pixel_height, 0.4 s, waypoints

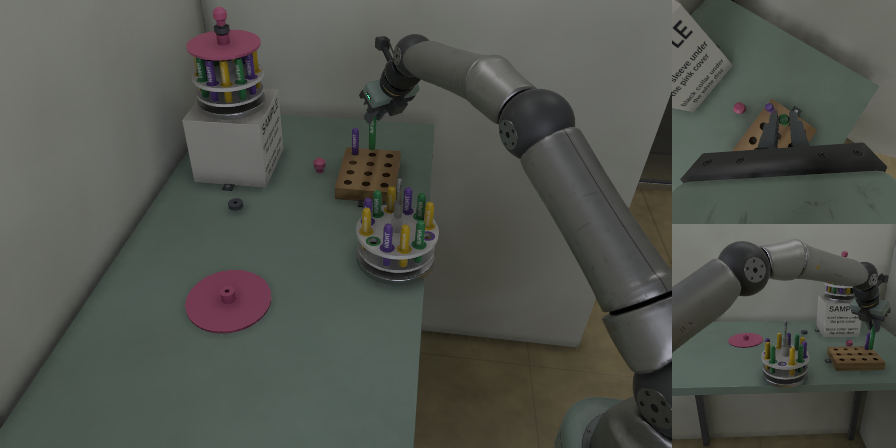R 74 630 1173, -29 82 49, 86 0 51, 15. Base. Camera 767, -1 62 78, 100 2 0

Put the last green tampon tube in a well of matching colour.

R375098240500500500499
